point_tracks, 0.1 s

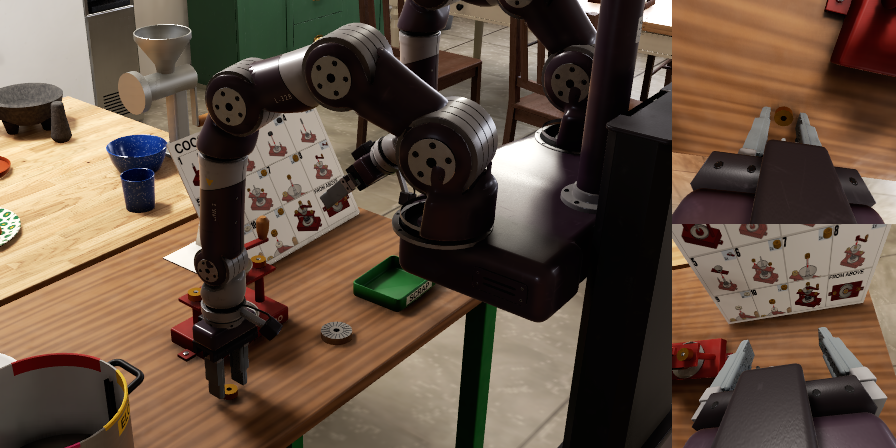R 17 -65 1769, -57 43 69, 60 -36 72, 94. L -174 254 1475, -1 89 45, 65 -34 68, 38. Base. Camera 1786, 0 -89 -45
0: (381.5, 159.6, 1.685)
1: (325.7, 199.5, 1.728)
2: (360.7, 179.9, 1.810)
10: (223.5, 318.0, 1.421)
11: (240.1, 372.9, 1.495)
12: (213.7, 389.5, 1.455)
base: (0.000, 0.000, 0.000)

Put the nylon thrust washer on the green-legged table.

0: (381.6, 159.6, 1.686)
1: (325.8, 199.5, 1.728)
2: (360.8, 180.0, 1.810)
10: (224.4, 295.2, 1.414)
11: (243.3, 350.2, 1.491)
12: (212.2, 369.0, 1.445)
